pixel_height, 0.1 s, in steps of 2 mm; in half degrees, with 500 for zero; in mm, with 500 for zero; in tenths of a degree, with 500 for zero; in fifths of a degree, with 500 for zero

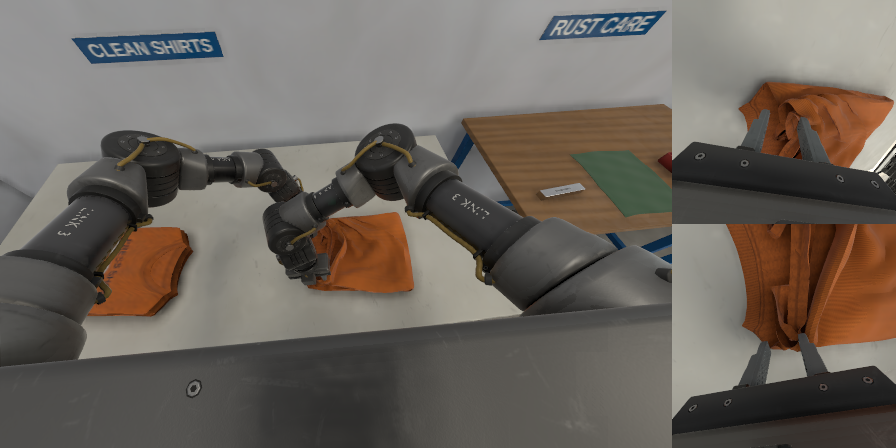R -60 683 239, 13 99 5, 99 -13 7, 40. L -66 681 427, 37 93 3, 92 -38 6, 40. Base. Head -5 58. Camera 734, 0 85 53, 100 0 0

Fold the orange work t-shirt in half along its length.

R312276026500500504500 L313222027500500500500 B500500500
